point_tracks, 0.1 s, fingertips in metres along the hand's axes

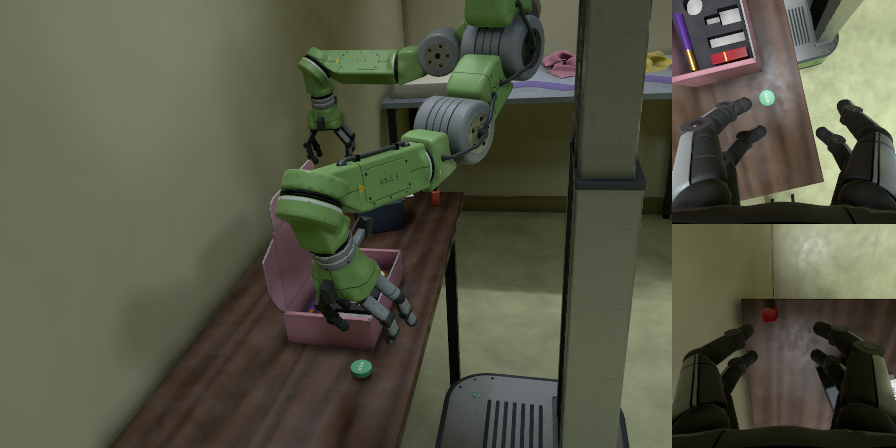R -10 -183 1628, 14 79 59, 96 3 -28, 66, tips 18 -41 147, 18 41 147, -18 41 147, -18 -42 147. L 44 142 911, 29 68 67, 84 15 -52, 95, tips 19 67 147, 18 -44 147, -18 -29 146, -18 49 146. Base. Camera 673, -12 -89 -44
0: (324.2, 114.5, 1.557)
1: (315.9, 154.8, 1.640)
2: (346.6, 154.8, 1.616)
3 thumb: (0.018, -0.041, 0.147)
4 index: (0.018, 0.041, 0.147)
5 middle: (-0.018, 0.041, 0.147)
6 ring: (-0.018, -0.042, 0.147)
10: (341.1, 267.3, 0.830)
11: (398.6, 326.9, 0.881)
12: (331.7, 309.3, 0.941)
13 thumb: (0.019, 0.067, 0.147)
14 index: (0.018, -0.044, 0.147)
15 middle: (-0.018, -0.029, 0.146)
16 ring: (-0.018, 0.049, 0.146)
base: (0.000, 0.000, 0.000)

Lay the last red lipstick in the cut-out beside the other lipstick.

0: (321.0, 111.3, 1.586)
1: (312.4, 151.8, 1.666)
2: (343.2, 150.2, 1.649)
6 ring: (-0.018, -0.041, 0.147)
10: (341.1, 267.2, 0.830)
11: (398.7, 326.7, 0.881)
12: (331.7, 309.2, 0.941)
15 middle: (-0.018, -0.030, 0.146)
